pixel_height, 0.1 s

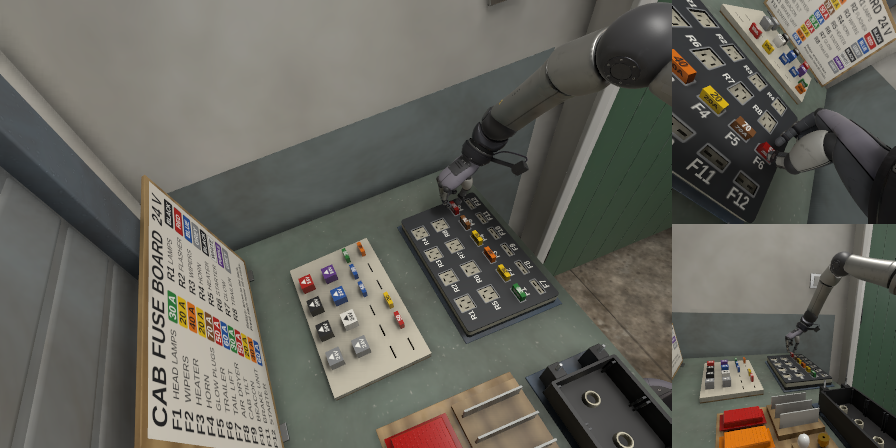R 141 673 570, 0 100 0, -96 0 -30, 4, tips 12 28 104, 13 51 105, 5 38 53, -8 37 47. Base. Camera 737, -15 77 63, 98 19 0

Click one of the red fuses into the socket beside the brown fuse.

R445205077500500500506t500496500i499504500m500499504r500499504 B500500500
